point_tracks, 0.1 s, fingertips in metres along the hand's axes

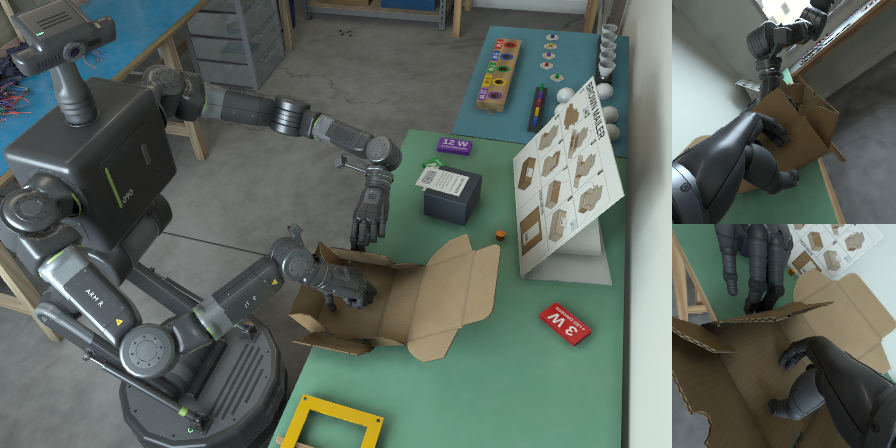R 30 172 1255, 9 70 71, 98 -20 8, 52, tips 13 10 124, 24 77 125, 7 77 125, -10 40 66, -21 39 60. L 63 51 1324, -2 92 39, 30 -37 88, 43, tips 15 -17 124, 24 -74 125, 6 -75 125, -10 -40 66, -22 -39 59. Base. Camera 1825, -9 -70 -70
0: (344.1, 265.7, 1.170)
1: (332.4, 304.6, 1.252)
2: (364.3, 297.6, 1.258)
3 thumb: (0.013, 0.010, 0.124)
4 index: (0.024, 0.077, 0.125)
5 middle: (0.007, 0.077, 0.125)
6 ring: (-0.010, 0.040, 0.066)
7 little: (-0.021, 0.039, 0.060)
10: (364.2, 196.7, 1.277)
11: (365.3, 239.8, 1.352)
12: (358.4, 250.7, 1.296)
13 thumb: (0.015, -0.017, 0.124)
14 index: (0.024, -0.074, 0.125)
15 middle: (0.006, -0.075, 0.125)
16 ring: (-0.010, -0.040, 0.066)
17 little: (-0.022, -0.039, 0.059)
base: (0.000, 0.000, 0.000)

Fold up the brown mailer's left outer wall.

0: (343.1, 271.1, 1.179)
1: (329.4, 310.0, 1.260)
2: (364.7, 302.3, 1.267)
3 thumb: (0.013, 0.003, 0.124)
5 middle: (0.007, 0.079, 0.126)
10: (366.2, 192.7, 1.285)
11: (366.9, 235.9, 1.361)
12: (359.4, 246.8, 1.301)
14 index: (0.024, -0.078, 0.125)
15 middle: (0.007, -0.080, 0.126)
17 little: (-0.021, -0.040, 0.060)
base: (0.000, 0.000, -0.001)
